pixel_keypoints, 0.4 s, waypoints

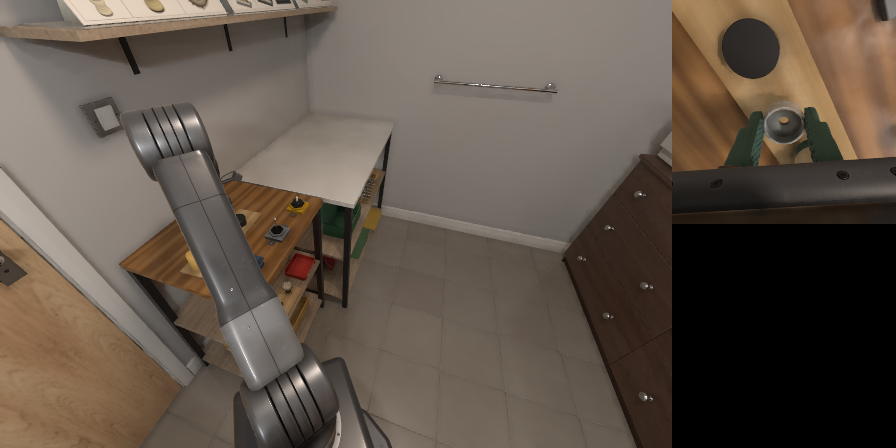R -377 -2 895, 0 76 65, 77 42 -49, 37. Base. Camera 648, 0 -76 -66

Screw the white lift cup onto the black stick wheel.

R407429529410470519420476534 B500500500
